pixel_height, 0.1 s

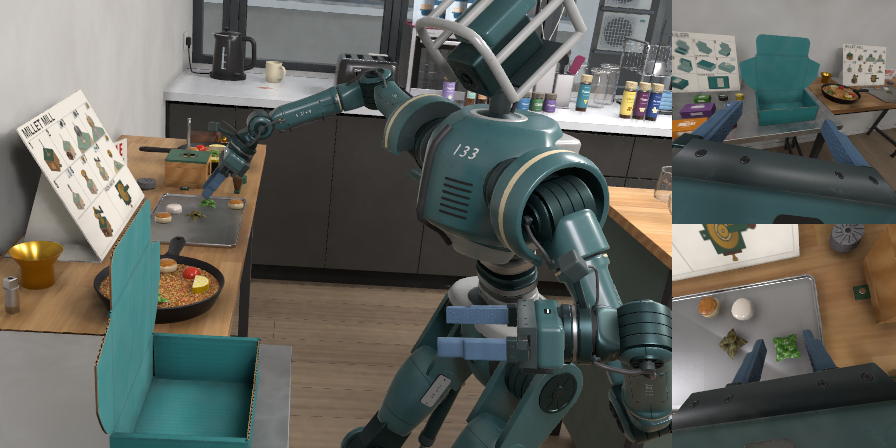R -273 574 1752, -58 81 -8, -13 0 99, 52. L 168 399 763, -96 17 21, 24 15 96, 110. Base. Camera 621, 3 34 94, 100 -8 0

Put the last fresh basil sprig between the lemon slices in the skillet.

R207189045500500500500 L451329222 B500500500
